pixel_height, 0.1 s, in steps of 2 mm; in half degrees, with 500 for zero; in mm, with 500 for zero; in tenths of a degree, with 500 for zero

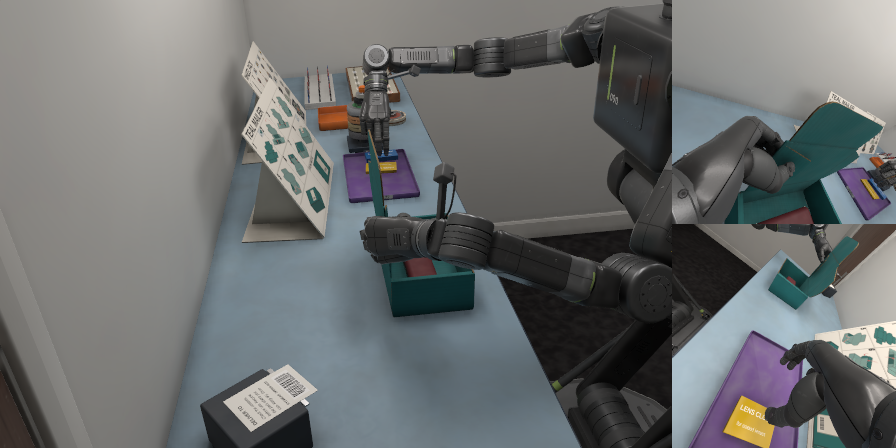R 74 621 1538, 0 100 -1, -11 -1 -99, 68, tips 15 5 125, 24 88 125, 6 88 125, -10 40 66, -21 39 60. L 41 537 966, -3 37 93, 100 -3 4, 1, tips 16 -36 122, 20 -52 125, 4 -52 123, -12 -52 119, -28 -54 108. Base. Camera 1617, -4 48 87, 100 8 0

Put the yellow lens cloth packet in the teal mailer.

R379145489501495500500t500500500i500499500m500500500r500500500l500500500 L383224537500500499499t497471486i498522488m501515490r500505497l500500500 B500500500
